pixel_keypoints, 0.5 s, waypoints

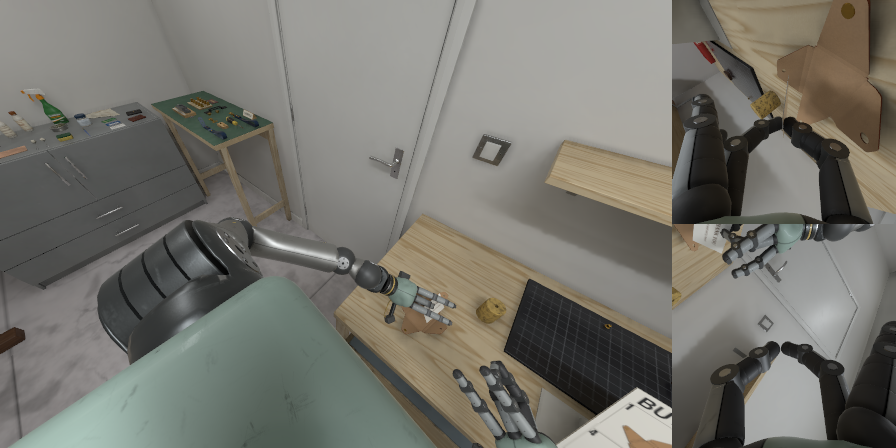R 301 273 416, -1 -77 63, -80 -37 -47, 0, tips 0 -14 144, 23 102 129, 0 4 144, -23 102 129. L 278 245 685, 83 46 32, -37 2 93, 0, tips 0 7 144, 23 -85 143, 0 -7 146, -23 -77 145. Base. Head 48 47. Camera 754, 0 -68 -73

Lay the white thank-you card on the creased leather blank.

R643822626628708625631703610t500500501i500499501m500504501r500499501 L560596499t500494497i500496497m500510496r500499500 B500500500 E495498
